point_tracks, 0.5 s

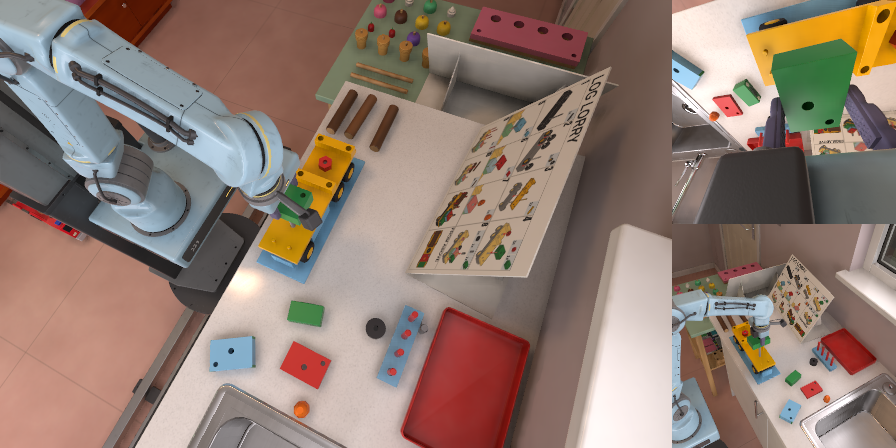R -105 -23 642, 6 38 92, 41 -86 32, 57. Base. Camera 769, -6 -38 -92
0: (257.7, 176.0, 0.531)
1: (265.1, 228.7, 0.629)
2: (285.2, 191.7, 0.654)
base: (0.000, 0.000, 0.000)

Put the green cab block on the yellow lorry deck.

0: (259.8, 181.4, 0.542)
1: (268.1, 229.9, 0.643)
2: (285.2, 198.1, 0.664)
